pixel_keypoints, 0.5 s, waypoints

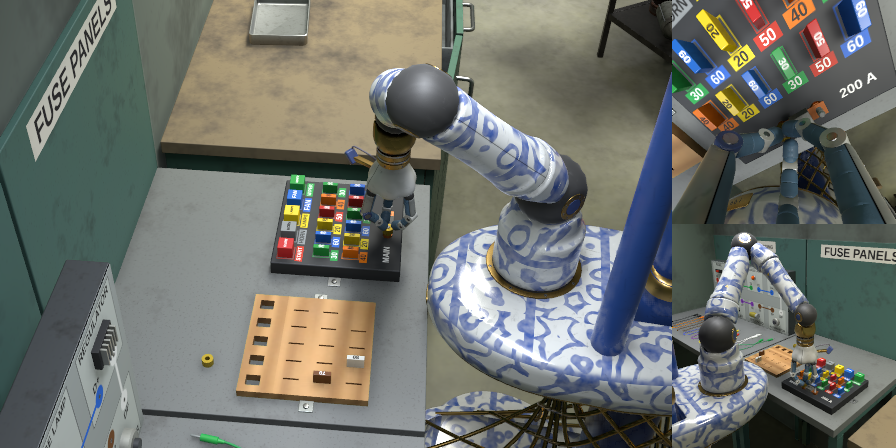R 97 -1 1710, -1 74 67, 93 -24 29, 8, tips 0 -9 142, 13 -1 144, -5 12 144. Base. Camera 1212, 1 -74 -68

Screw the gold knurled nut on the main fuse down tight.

R554426502545502503556498501t500508496i479495488m514486489 B500500500
